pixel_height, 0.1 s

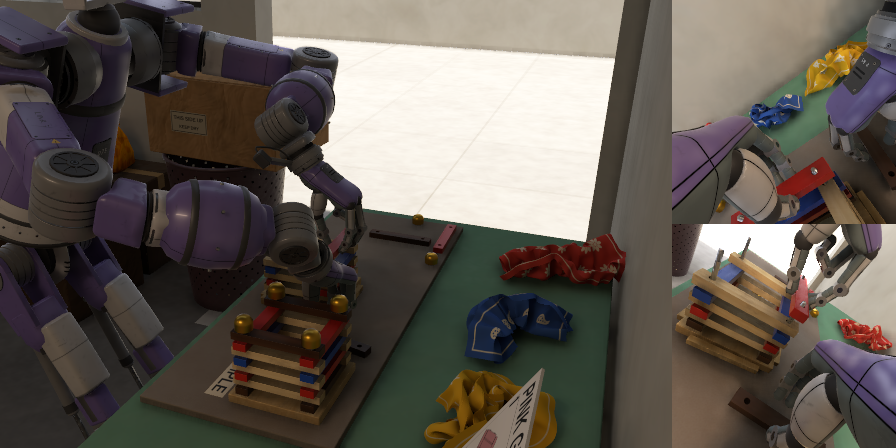R -12 587 973, 0 100 0, 55 0 83, 28, tips 14 25 124, 23 68 126, 6 68 126, -10 40 66. L 3 505 1099, 0 100 1, -93 0 36, 15, tips 15 -32 124, 24 -61 126, 6 -61 125, -11 -43 56. Base. Camera 634, 0 39 92, 100 -1 0

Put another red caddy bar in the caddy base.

R325321047500500500501t500500500i500500500m500500500r500500500 L335243127500500500486t502481493i498511496m499510496r500500500 B500500500
